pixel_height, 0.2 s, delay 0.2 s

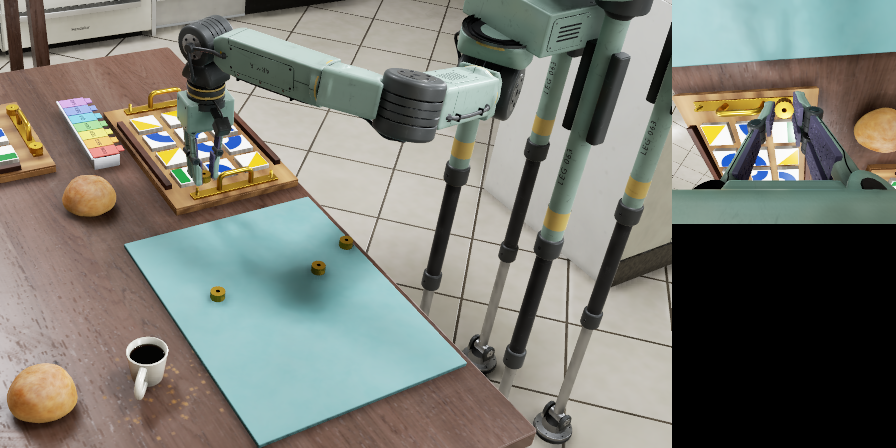R -132 904 1373, 1 100 0, -88 1 -47, 22. Base. Camera 986, 7 59 81, 99 -11 0

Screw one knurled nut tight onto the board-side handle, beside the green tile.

R197172069500498501495 B500500500
